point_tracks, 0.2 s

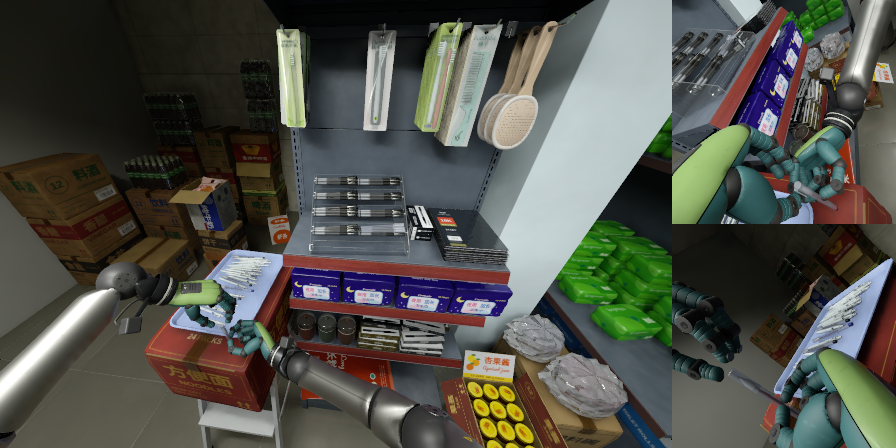R -299 316 631, -98 10 -18, -20 -57 80, 0, tips 18 36 106, 19 55 107, 7 45 63, -10 43 56, -22 41 51. L -294 241 582, 10 81 57, -89 33 -31, 23, tips 15 -28 124, 24 -66 125, 6 -66 126, -10 -40 66, -21 -39 59. Camera 1473, 0 -84 -53
0: (270.6, 330.7, 0.653)
1: (224.8, 342.3, 0.623)
2: (226.0, 335.2, 0.639)
3: (0.018, 0.036, 0.106)
4: (0.019, 0.055, 0.107)
5: (0.007, 0.045, 0.063)
6: (-0.010, 0.043, 0.056)
7: (-0.022, 0.041, 0.051)
10: (196.9, 287.8, 0.513)
11: (209.0, 322.9, 0.576)
12: (227.0, 314.9, 0.589)
13: (0.015, -0.028, 0.124)
14: (0.024, -0.066, 0.125)
15: (0.006, -0.066, 0.126)
16: (-0.010, -0.040, 0.066)
17: (-0.021, -0.039, 0.059)

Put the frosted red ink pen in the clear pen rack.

0: (274.8, 328.8, 0.648)
1: (228.8, 340.5, 0.618)
2: (230.0, 333.2, 0.635)
3: (0.018, 0.040, 0.104)
4: (0.020, 0.051, 0.105)
6: (-0.010, 0.043, 0.055)
10: (197.6, 278.1, 0.517)
11: (209.3, 314.4, 0.579)
12: (226.5, 306.3, 0.594)
13: (0.015, -0.029, 0.124)
14: (0.023, -0.065, 0.125)
15: (0.006, -0.065, 0.126)
